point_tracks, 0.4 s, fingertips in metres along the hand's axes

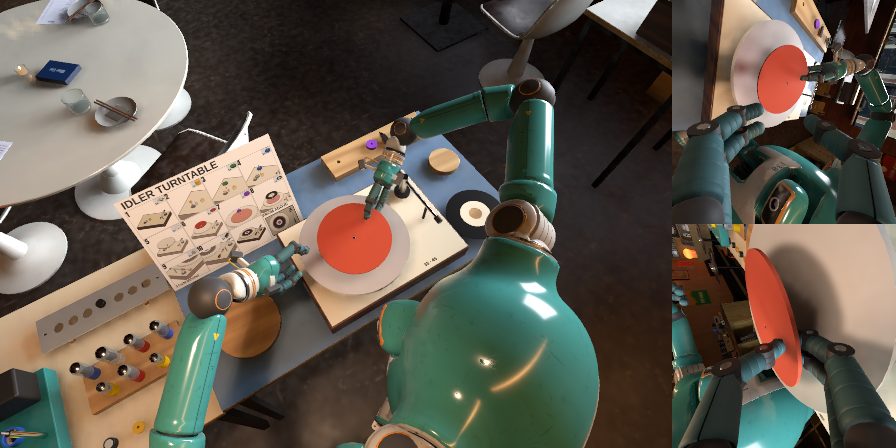R 85 -25 1061, -39 91 12, 31 0 95, 0, tips 0 -6 143, 12 8 146, -12 10 146. L -82 82 858, 55 -18 82, 41 -80 -45, 44, tips 0 31 145, 12 -30 147, -12 -30 146. Base. Camera 1063, -4 -49 -87
0: (385.3, 171.6, 1.046)
1: (366.2, 213.4, 1.052)
2: (368.0, 213.6, 1.071)
3 thumb: (0.000, -0.006, 0.143)
4 index: (0.012, 0.008, 0.146)
5 middle: (-0.012, 0.010, 0.146)
10: (257.6, 277.4, 0.760)
11: (302.5, 249.8, 0.843)
12: (291.7, 272.2, 0.872)
13 thumb: (0.000, 0.031, 0.145)
14 index: (0.012, -0.030, 0.147)
15 middle: (-0.012, -0.030, 0.146)
base: (0.000, 0.000, 0.000)

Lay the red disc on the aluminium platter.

0: (383.7, 172.1, 1.038)
1: (366.1, 214.6, 1.057)
2: (368.2, 213.9, 1.076)
3 thumb: (0.000, 0.020, 0.125)
4 index: (0.012, -0.013, 0.137)
5 middle: (-0.012, -0.007, 0.138)
10: (257.8, 277.3, 0.759)
11: (302.6, 249.7, 0.843)
12: (291.8, 272.0, 0.872)
13 thumb: (0.000, 0.031, 0.146)
14 index: (0.012, -0.030, 0.146)
